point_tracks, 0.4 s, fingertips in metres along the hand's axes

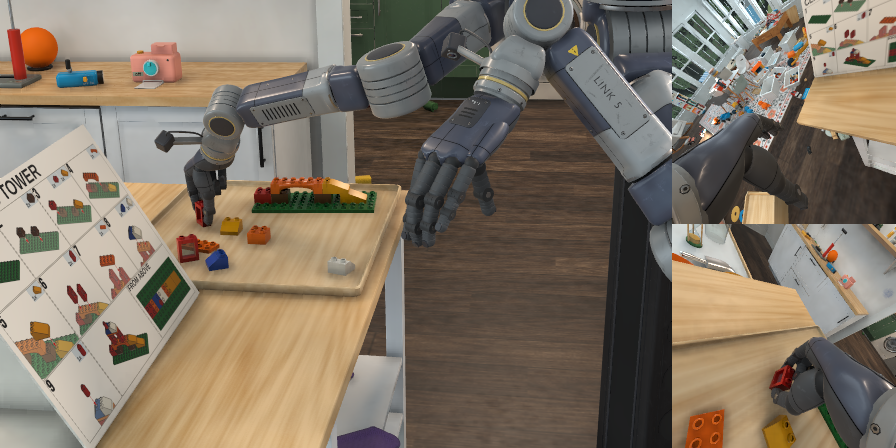R -234 -17 1735, 4 93 36, -48 -30 83, 13, tips 15 28 124, 16 68 125, 6 44 72, -10 40 64, -21 39 57. L 128 -7 1089, 3 94 35, 78 -24 57, 96, tips 15 12 123, 21 -106 124, 4 -106 125, -13 -107 122, -28 -104 102. Base. Camera 617, -4 -93 -36
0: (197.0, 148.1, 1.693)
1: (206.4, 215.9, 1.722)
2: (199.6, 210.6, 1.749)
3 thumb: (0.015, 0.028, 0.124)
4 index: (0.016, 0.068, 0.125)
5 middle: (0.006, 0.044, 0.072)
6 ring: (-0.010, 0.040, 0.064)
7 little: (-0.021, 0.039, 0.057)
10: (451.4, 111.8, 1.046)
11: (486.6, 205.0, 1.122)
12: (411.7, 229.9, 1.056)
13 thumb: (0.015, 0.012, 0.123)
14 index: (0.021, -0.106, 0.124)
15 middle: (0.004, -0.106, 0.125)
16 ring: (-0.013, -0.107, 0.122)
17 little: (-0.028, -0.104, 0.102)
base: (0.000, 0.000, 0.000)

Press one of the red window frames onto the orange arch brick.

0: (199.8, 132.1, 1.687)
1: (207.8, 199.4, 1.721)
2: (203.8, 196.2, 1.738)
3 thumb: (0.020, 0.063, 0.108)
4 index: (0.021, 0.033, 0.109)
5 middle: (0.006, 0.044, 0.067)
6 ring: (-0.010, 0.040, 0.059)
7 little: (-0.020, 0.039, 0.054)
